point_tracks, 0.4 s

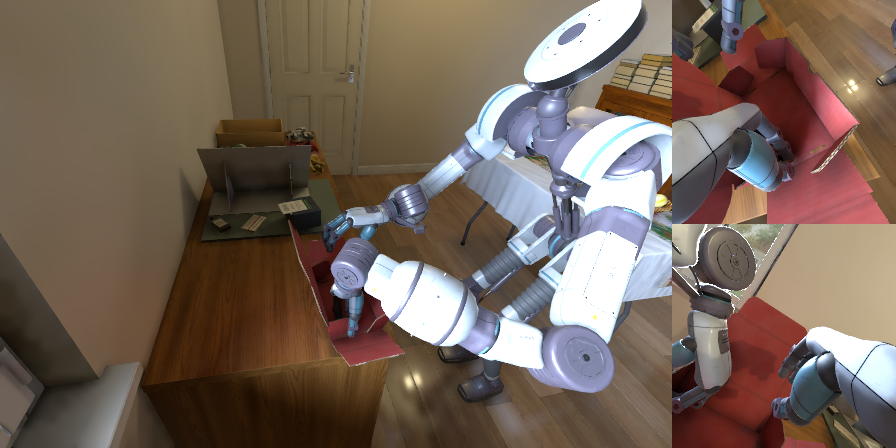R 7 70 911, -58 76 29, -76 -38 -53, 36, tips 21 30 153, 30 86 155, 6 86 154. L 34 274 846, 4 98 22, 31 20 -93, 0, tips 25 -46 152, 32 -66 154, 6 -66 151. Base. Camera 726, 4 -83 -56
0: (363.2, 215.2, 0.876)
1: (344.7, 250.9, 0.926)
2: (329.9, 244.1, 0.897)
3: (0.021, 0.030, 0.153)
4: (0.030, 0.086, 0.155)
5: (0.006, 0.086, 0.154)
10: (346.3, 284.3, 0.820)
11: (349.0, 328.6, 0.837)
12: (346.4, 324.9, 0.856)
13: (0.025, -0.046, 0.152)
14: (0.032, -0.066, 0.154)
15: (0.006, -0.066, 0.151)
base: (0.000, 0.000, 0.000)

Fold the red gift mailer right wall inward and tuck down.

0: (346.1, 208.4, 0.911)
1: (346.0, 245.2, 0.972)
2: (324.8, 243.4, 0.948)
3: (0.021, 0.024, 0.153)
4: (0.030, 0.092, 0.155)
5: (0.006, 0.092, 0.154)
10: (341.0, 288.6, 0.826)
11: (348.5, 332.3, 0.841)
12: (346.1, 328.7, 0.860)
13: (0.025, -0.075, 0.141)
14: (0.028, -0.047, 0.146)
15: (0.006, -0.063, 0.150)
